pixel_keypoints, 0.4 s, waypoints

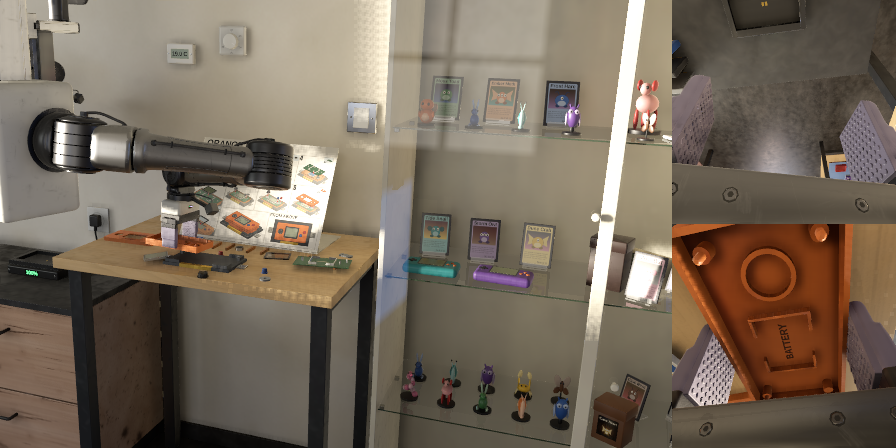R -391 38 1711, -8 97 21, -34 18 -92, 79. L -842 -278 2051, -3 97 25, 81 17 -56, 94. Base. Camera 527, 3 -97 -25

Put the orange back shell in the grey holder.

R371461494377526492359537494 L218301500232364500210358500 B500500500
